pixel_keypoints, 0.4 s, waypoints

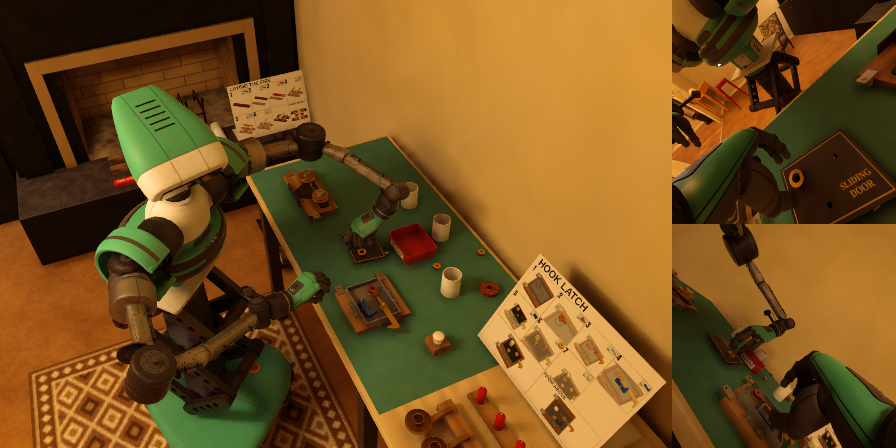R -35 183 1670, 60 30 74, 46 -89 -2, 20, tips 15 22 124, 15 71 125, 6 43 74, -10 40 66, -21 40 59. L 80 61 1895, 2 74 68, 96 -20 19, 42, tips 15 -18 124, 23 -75 126, 6 -75 126, -10 -41 66, -21 -40 60. Base. Camera 1389, -3 -74 -68

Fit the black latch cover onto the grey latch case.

R481549564500566569507545567t500500500i500500500m500500499r500500500l499500499 L525490506533530505517535506t500500500i500500500r500500500l500501500 B500500500
